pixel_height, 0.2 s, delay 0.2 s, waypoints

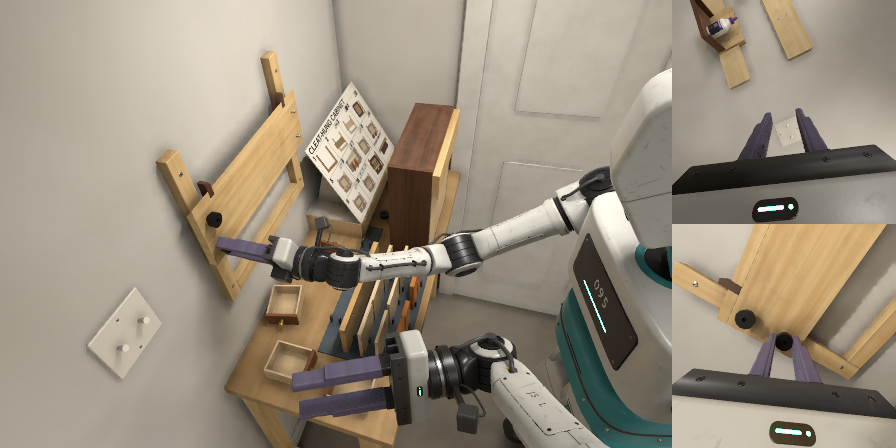R -301 641 601, -94 1 34, 14 92 36, 29. L -106 566 244, -99 0 -12, -3 -96 27, 44. Base. Camera 1040, -8 70 71, 99 11 0

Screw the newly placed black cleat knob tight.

R226244402414500532494 L304395475501500500500 B500500500
